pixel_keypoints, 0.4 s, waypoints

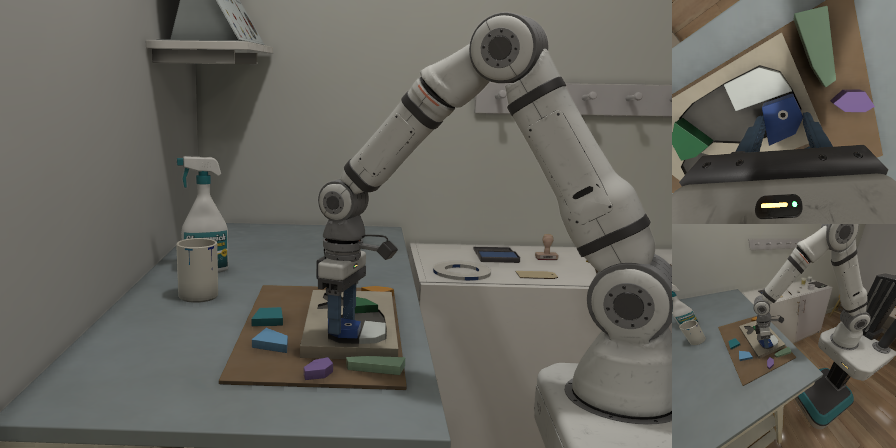R 11 175 1280, -1 98 21, -40 19 -90, 54. Base. Camera 509, 1 -98 -22

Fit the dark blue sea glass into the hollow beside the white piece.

R507555502513642500498660504 B500500500
